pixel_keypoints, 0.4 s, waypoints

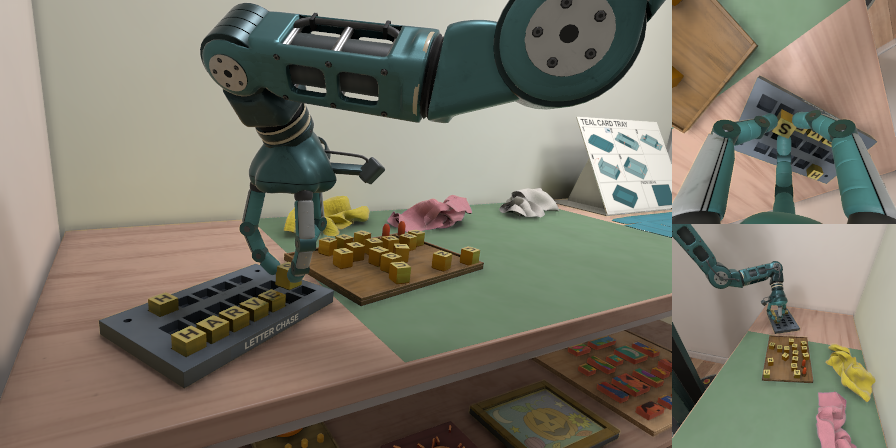R -56 48 512, -6 96 26, -58 18 -79, 21, tips 0 -17 152, 18 10 152, -16 9 152. Camera 248, 6 -96 -26

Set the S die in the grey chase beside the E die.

R456424507460565495446573519t500503499i486497494m514497494
